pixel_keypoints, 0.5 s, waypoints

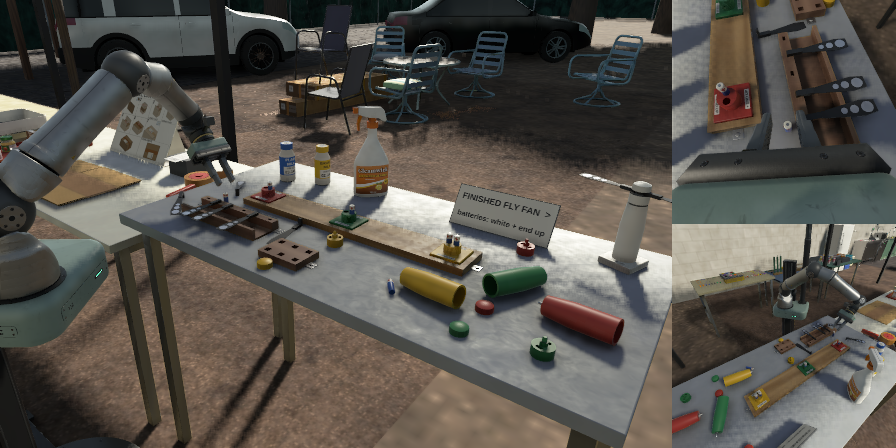R -317 -127 1457, 49 86 -15, -70 29 -65, 33. Base. Camera 566, 0 -91 -41

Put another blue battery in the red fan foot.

R368402513395450511380456512 B500500500
